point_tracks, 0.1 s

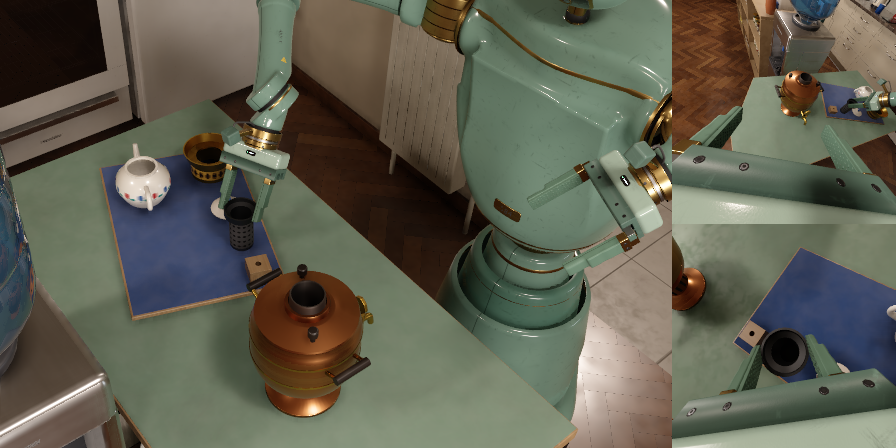R -172 -27 1512, -29 93 21, -90 -34 28, 59. L 287 10 1100, -84 49 24, -22 -71 67, 110. Base. Camera 1147, 6 -71 -70
0: (257.8, 144.3, 1.487)
1: (259.0, 215.2, 1.501)
2: (220.8, 200.4, 1.523)
10: (638.8, 184.8, 1.071)
11: (535.4, 196.6, 1.143)
12: (574.5, 267.4, 1.056)
base: (0.000, 0.000, 0.000)

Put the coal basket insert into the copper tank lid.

0: (258.3, 135.2, 1.467)
1: (257.3, 206.2, 1.483)
2: (223.5, 193.3, 1.502)
10: (638.8, 184.8, 1.071)
11: (535.3, 196.6, 1.143)
12: (574.4, 267.4, 1.056)
